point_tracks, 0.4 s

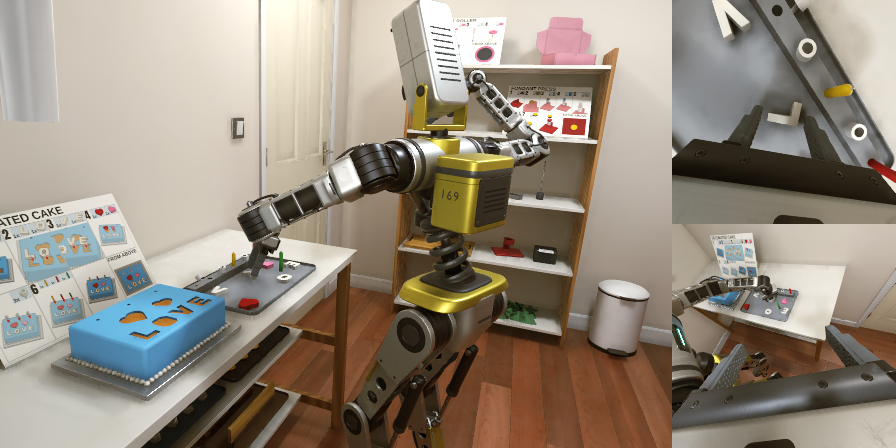R 283 -334 1459, -79 61 1, -15 -21 97, 110. L -255 135 1377, -40 91 9, -37 -25 89, 59. Base. Camera 527, 4 -97 -26
0: (452.1, 96.9, 1.457)
1: (429.7, 119.5, 1.396)
2: (416.1, 119.8, 1.522)
10: (266.6, 231.4, 1.366)
11: (249.0, 263.0, 1.413)
12: (254.4, 271.8, 1.342)
base: (0.000, 0.000, 0.000)

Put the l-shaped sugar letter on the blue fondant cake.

10: (266.7, 233.7, 1.368)
11: (249.1, 265.1, 1.415)
12: (254.4, 274.0, 1.344)
